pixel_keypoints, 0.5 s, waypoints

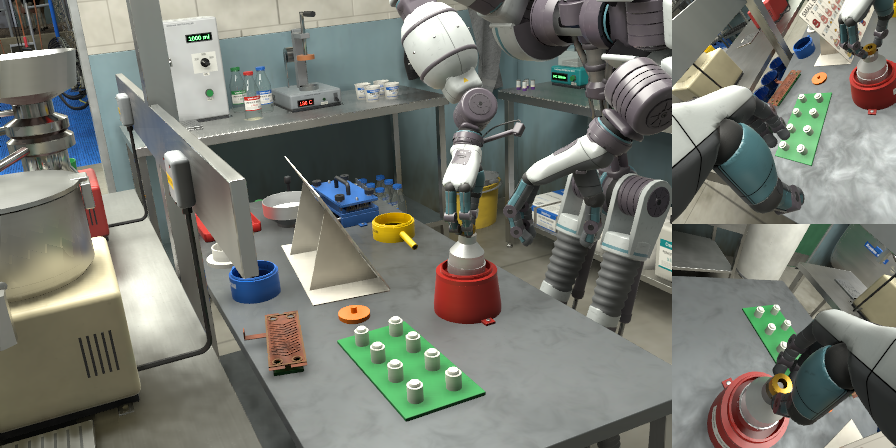R 278 2 1459, 9 94 32, -54 32 -78, 20, tips 20 35 153, 34 78 155, 9 74 154. L 351 15 1089, 8 94 34, 89 8 -44, 69, tips 21 -13 153, 34 -102 155, 9 -103 155. Base. Camera 716, -9 -94 -34

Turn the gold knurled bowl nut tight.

R626420500634500491623502512t504511498i499494498m500497499 L720404500749517499688509501i500500500m500500500 B500500500
